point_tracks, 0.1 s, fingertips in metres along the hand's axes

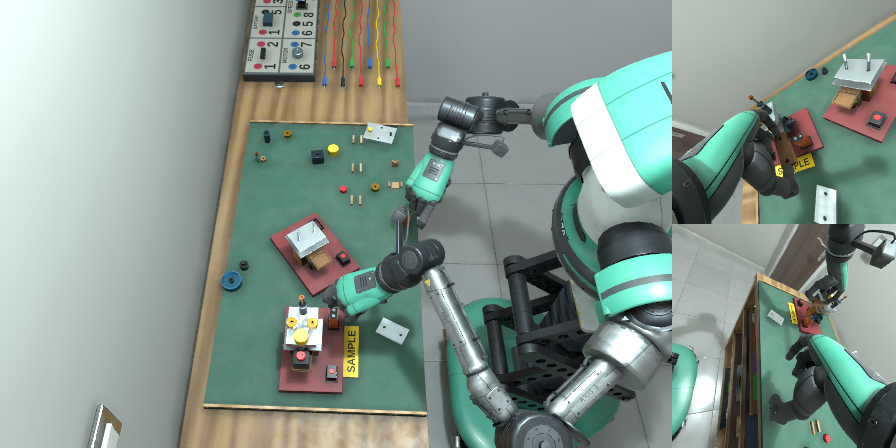R 201 -24 1267, 3 57 82, -52 71 -47, 39, tips 15 10 115, 15 84 116, 6 43 75, -10 40 66, -21 39 60. L 36 154 1142, 1 53 85, 99 -9 5, 30, tips 16 -16 108, 16 -78 108, 6 -45 63, -10 -43 56, -22 -42 51. Base. Camera 1157, 0 -57 -82
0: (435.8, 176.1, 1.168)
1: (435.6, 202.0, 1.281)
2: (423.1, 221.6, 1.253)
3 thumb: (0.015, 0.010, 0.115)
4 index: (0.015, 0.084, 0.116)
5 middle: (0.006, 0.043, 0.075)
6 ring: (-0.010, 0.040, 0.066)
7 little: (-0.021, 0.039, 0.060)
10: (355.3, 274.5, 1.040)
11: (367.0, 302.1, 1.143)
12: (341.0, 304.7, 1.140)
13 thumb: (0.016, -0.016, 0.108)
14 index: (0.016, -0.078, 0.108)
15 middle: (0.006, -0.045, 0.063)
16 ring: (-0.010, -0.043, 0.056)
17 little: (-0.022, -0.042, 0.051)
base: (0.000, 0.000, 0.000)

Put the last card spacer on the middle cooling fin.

0: (435.8, 176.0, 1.169)
1: (435.6, 202.0, 1.281)
2: (423.1, 221.5, 1.253)
3 thumb: (0.015, 0.009, 0.115)
5 middle: (0.006, 0.043, 0.074)
6 ring: (-0.010, 0.041, 0.066)
10: (338.7, 243.7, 1.060)
11: (346.6, 273.1, 1.164)
12: (329.3, 277.6, 1.158)
13 thumb: (0.015, -0.025, 0.107)
14 index: (0.017, -0.069, 0.106)
17 little: (-0.021, -0.042, 0.051)
